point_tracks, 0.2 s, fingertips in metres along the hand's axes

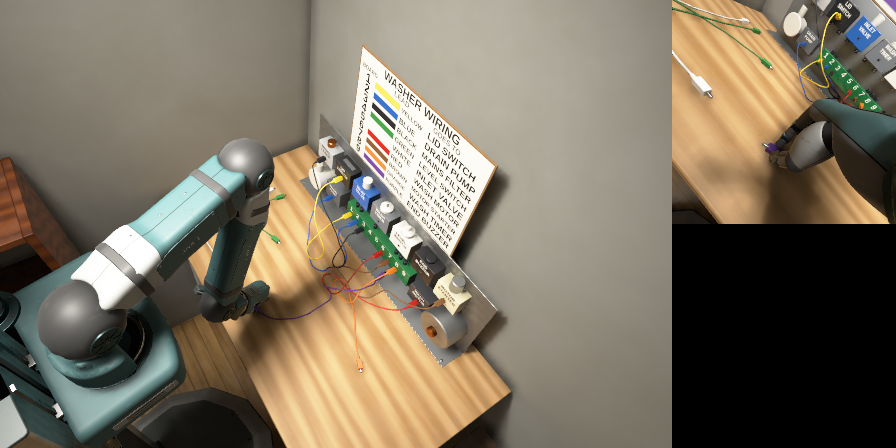R -218 219 1210, -12 56 82, 68 -56 47, 2, tips 15 33 124, 16 56 126, 7 44 65. Base. Camera 1134, 7 -59 -80
0: (252.8, 284.7, 1.111)
1: (251.1, 307.1, 1.205)
2: (257.4, 301.8, 1.215)
3 thumb: (0.015, 0.033, 0.124)
4 index: (0.016, 0.056, 0.126)
5 middle: (0.007, 0.044, 0.065)
base: (0.000, 0.000, 0.000)

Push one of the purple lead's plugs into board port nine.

0: (255.7, 288.4, 1.108)
1: (251.8, 306.5, 1.207)
2: (258.1, 302.4, 1.216)
3 thumb: (0.017, 0.039, 0.123)
4 index: (0.017, 0.051, 0.125)
